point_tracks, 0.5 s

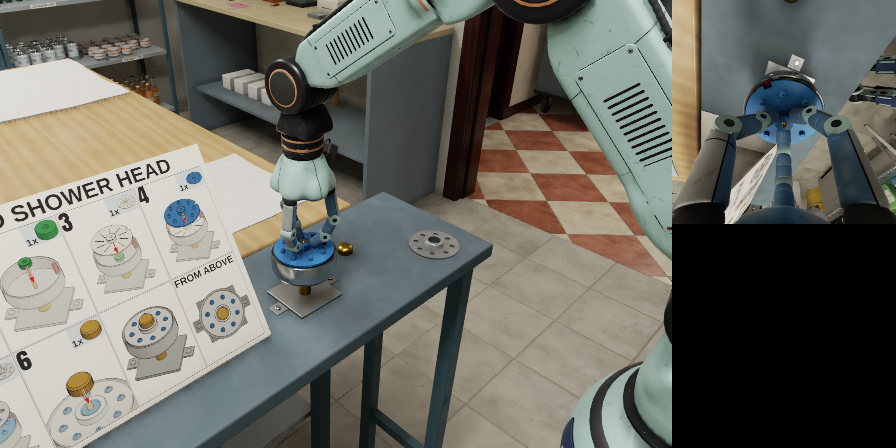R -50 25 874, -2 85 53, 57 44 -69, 15, tips 0 -15 146, 13 8 146, -14 8 146. Base. Camera 590, 1 -85 -53
0: (302.0, 169.9, 0.810)
1: (297.0, 234.0, 0.886)
2: (309.0, 244.5, 0.861)
3: (0.000, -0.015, 0.146)
4: (0.013, 0.008, 0.146)
5: (-0.014, 0.008, 0.146)
base: (0.000, 0.000, 0.000)

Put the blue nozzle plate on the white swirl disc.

0: (302.0, 174.9, 0.815)
1: (299.5, 240.4, 0.885)
2: (306.4, 246.6, 0.871)
3: (0.000, -0.004, 0.140)
4: (-0.001, 0.000, 0.138)
5: (0.002, -0.001, 0.137)
